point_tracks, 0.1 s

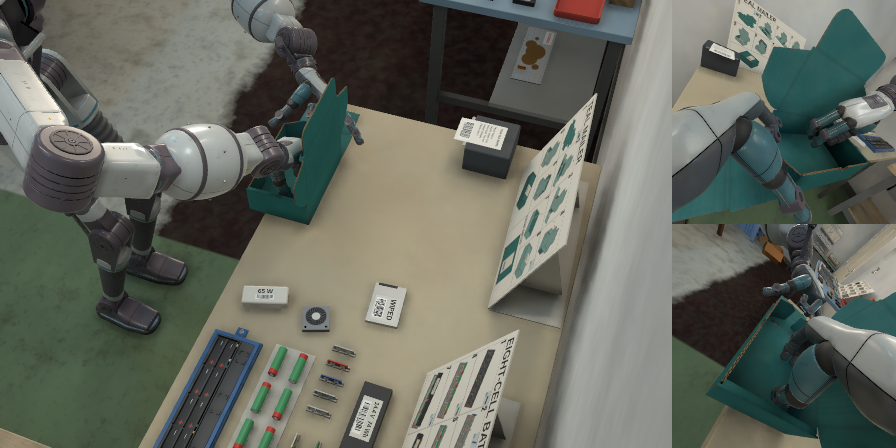R -99 -98 1952, 17 64 75, 35 -75 56, 53, tips 22 21 154, 30 95 154, 6 94 155. L -72 -222 2041, -32 94 -8, -91 -28 29, 119, tips 23 34 143, 30 -52 80, 6 -189 126. Base. Camera 2352, -3 -61 -79
0: (281.8, 145.2, 1.862)
1: (287.2, 192.6, 1.932)
2: (298.8, 170.2, 1.973)
3: (0.022, 0.021, 0.154)
4: (0.030, 0.095, 0.154)
5: (0.006, 0.094, 0.155)
10: (321.3, 87.2, 2.050)
11: (280.4, 125.7, 2.062)
12: (331.5, 139.9, 2.021)
13: (0.023, 0.034, 0.143)
14: (0.030, -0.052, 0.080)
15: (0.006, -0.189, 0.126)
base: (0.000, 0.000, 0.000)

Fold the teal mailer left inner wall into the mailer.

0: (281.8, 145.8, 1.865)
1: (288.7, 190.4, 1.940)
2: (297.5, 173.4, 1.971)
3: (0.022, 0.031, 0.154)
4: (0.030, 0.085, 0.154)
5: (0.006, 0.084, 0.155)
10: (322.0, 75.6, 2.054)
11: (283.3, 116.0, 2.073)
12: (334.6, 128.5, 2.032)
13: (0.023, 0.036, 0.142)
14: (0.030, -0.051, 0.080)
